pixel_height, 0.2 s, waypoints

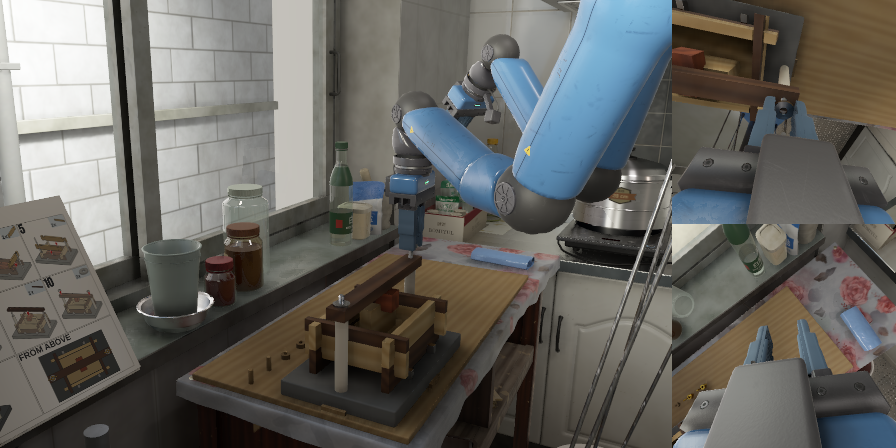R 254 140 1410, -34 77 54, 84 0 54, 32. L 135 296 1054, 0 100 0, 48 0 88, 22. Base. Camera 496, 0 24 97, 100 -1 0

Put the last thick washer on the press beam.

R446132356 L410242197499499500478 B500500500
